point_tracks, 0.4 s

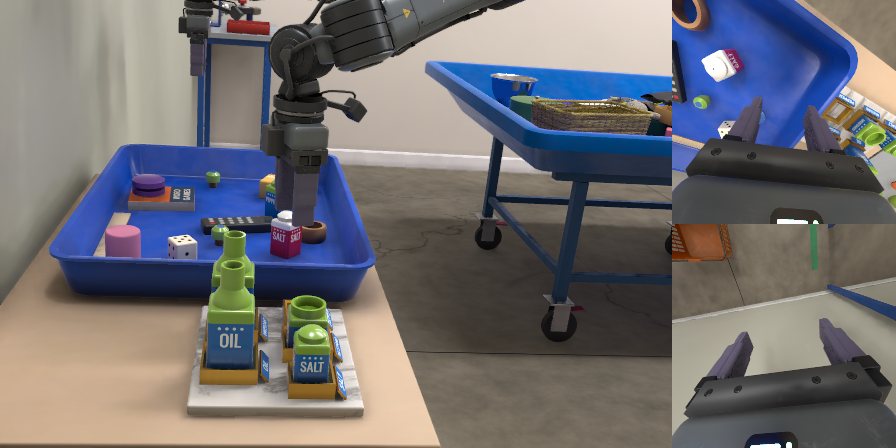R -327 -372 1802, -8 94 33, 10 34 -94, 94. L -57 -21 1027, -7 94 33, 39 33 -86, 59. Base. Camera 441, 8 -94 -33
0: (198.2, 14.4, 1.762)
1: (199.2, 63.1, 1.855)
2: (195.6, 70.1, 1.749)
10: (298.1, 120.3, 0.987)
11: (303.3, 217.1, 0.993)
12: (283.5, 199.0, 1.060)
base: (0.000, 0.000, 0.000)

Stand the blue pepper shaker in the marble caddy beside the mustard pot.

0: (198.1, 14.4, 1.762)
1: (199.0, 63.1, 1.855)
2: (195.5, 70.1, 1.748)
10: (292.2, 104.6, 1.082)
11: (300.3, 192.9, 1.089)
12: (275.2, 178.1, 1.152)
